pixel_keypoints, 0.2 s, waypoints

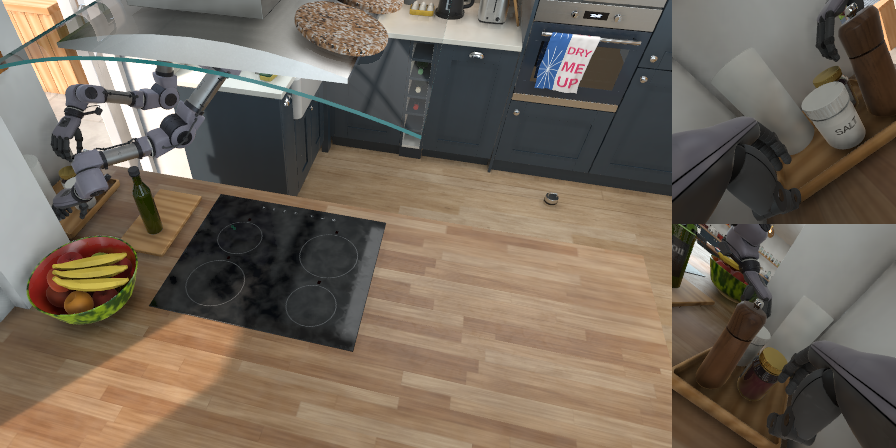R -970 -256 1802, -6 86 51, -23 48 -84, 37, tips 15 22 124, 23 79 125, 5 71 125, -13 71 122, -33 72 110. L -873 -35 1626, -20 67 71, 95 32 -3, 32, tips 15 -23 124, 23 -70 125, 5 -70 125, -13 -70 122, -33 -71 109. Base. Camera 1192, 0 -71 -70

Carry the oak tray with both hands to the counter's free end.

R236358517246402510238408515t501505499i499494500m500498500r500500500l500500500 L234451504248492505231483503t500500500i500500500m500500500r500500500l500500501 B500500500
